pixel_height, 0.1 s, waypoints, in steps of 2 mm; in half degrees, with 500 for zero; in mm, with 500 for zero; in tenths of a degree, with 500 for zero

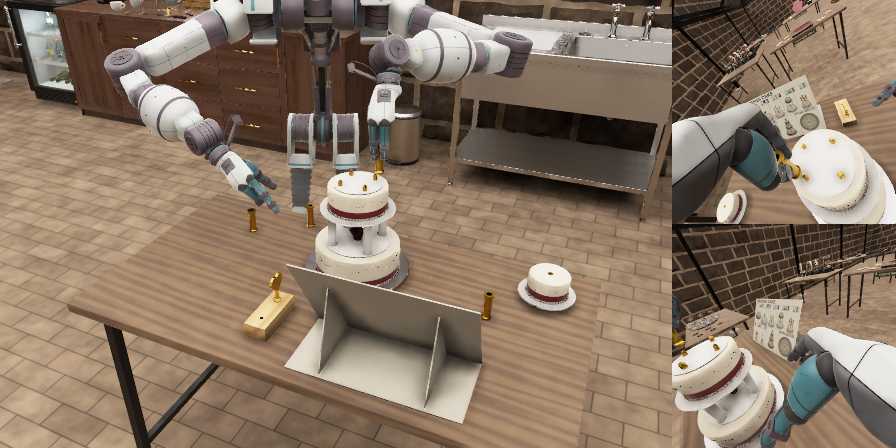R -181 756 1437, 71 70 10, 14 0 -99, 84, tips 22 -14 152, 22 127 154, 8 54 93. L 103 625 1435, 0 100 0, 8 0 100, 10, tips 21 -41 153, 30 -70 155, 6 -73 155. Base. Camera 1750, -1 51 86, 100 1 0

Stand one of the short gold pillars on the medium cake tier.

R272195497500500500501t501501500i500502499m500500501 L375152560500500500490t501492498i499507498m501503499 B500501500
